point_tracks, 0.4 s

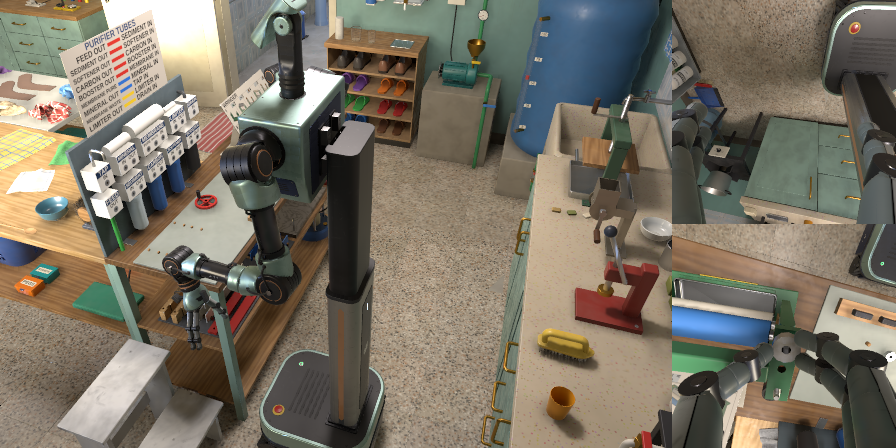R -236 -410 2228, 1 78 62, -4 62 -78, 18, tips 0 -18 145, 12 17 147, -12 17 147. L -373 313 1568, 29 89 35, 38 -44 81, 126, tips 0 75 145, 12 -74 147, -12 -74 147. Base. Camera 1293, -1 -78 -62
0: (276.8, 99.7, 2.154)
1: (279.7, 123.9, 2.243)
2: (278.6, 128.2, 2.214)
3: (0.000, -0.018, 0.145)
4: (0.012, 0.017, 0.147)
5: (-0.012, 0.017, 0.147)
10: (193.9, 294.3, 1.526)
11: (223.1, 313.9, 1.627)
12: (194.9, 343.7, 1.508)
13: (0.000, 0.075, 0.145)
14: (0.012, -0.074, 0.147)
15: (-0.012, -0.074, 0.147)
base: (0.000, 0.000, 0.000)

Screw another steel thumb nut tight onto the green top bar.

0: (277.1, 100.4, 2.154)
1: (283.1, 125.5, 2.237)
2: (275.6, 127.9, 2.221)
4: (0.012, 0.016, 0.147)
10: (193.9, 294.2, 1.526)
11: (223.1, 313.8, 1.627)
12: (194.8, 343.6, 1.509)
